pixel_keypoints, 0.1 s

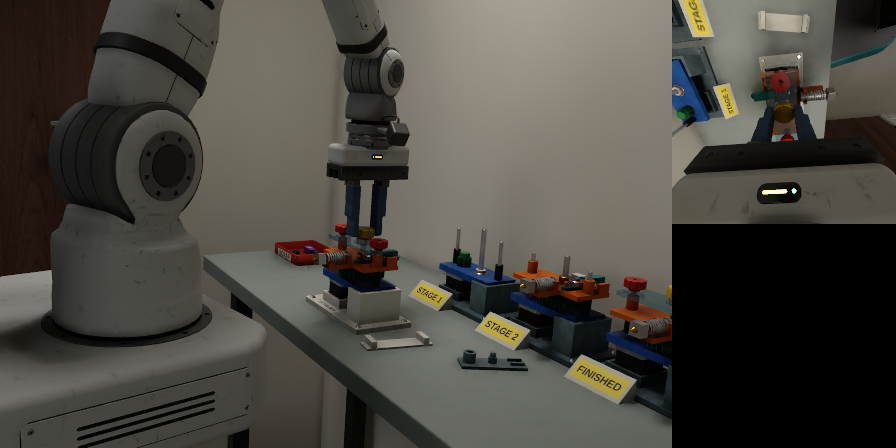R 42 5 1057, -5 98 19, -89 4 -46, 28. Base. Camera 349, 5 -98 -20

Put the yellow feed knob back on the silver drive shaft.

R532386501533507495521508507
